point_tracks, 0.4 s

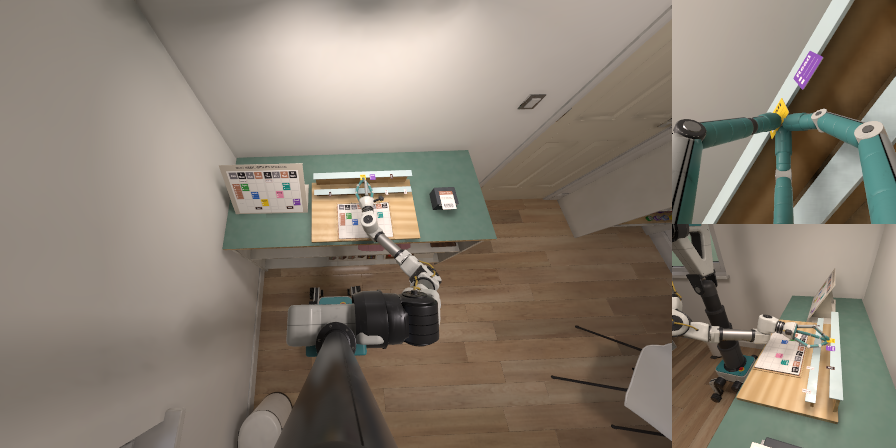R 153 -244 1261, -4 -83 56, 1 56 83, 1, tips 0 -9 200, 5 2 199, -5 2 198. Base. Camera 1194, 0 -38 -93
0: (364.6, 195.8, 1.193)
1: (362.4, 178.3, 1.252)
2: (362.1, 181.0, 1.269)
3: (0.000, -0.009, 0.200)
4: (0.005, 0.002, 0.199)
5: (-0.005, 0.002, 0.198)
base: (0.000, 0.000, 0.000)

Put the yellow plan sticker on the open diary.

0: (364.8, 195.2, 1.188)
1: (362.5, 177.7, 1.247)
2: (362.2, 180.3, 1.264)
3: (0.000, -0.004, 0.198)
4: (0.003, 0.002, 0.198)
5: (-0.002, 0.002, 0.198)
